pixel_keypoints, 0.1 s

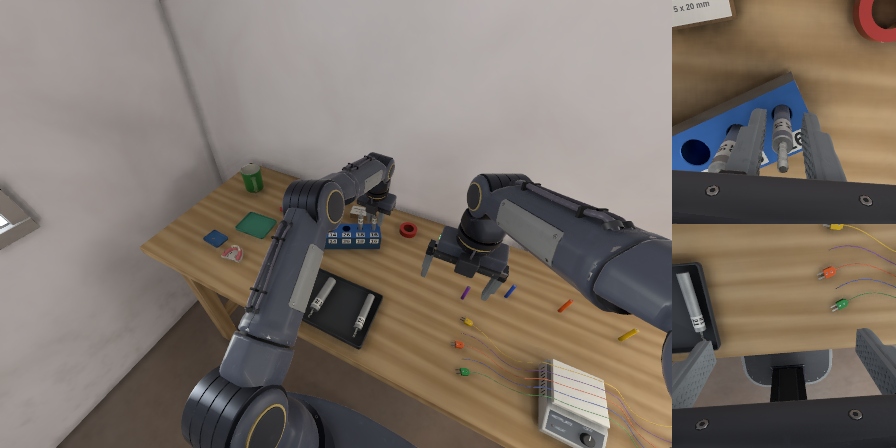R 242 118 575, 0 71 71, 89 32 -33, 110. L 129 -13 931, 6 63 77, 87 35 -35, 27. Camera 1548, 0 -71 -71

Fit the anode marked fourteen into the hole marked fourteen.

R637526500585566500650603500 L539457508544499507531492507
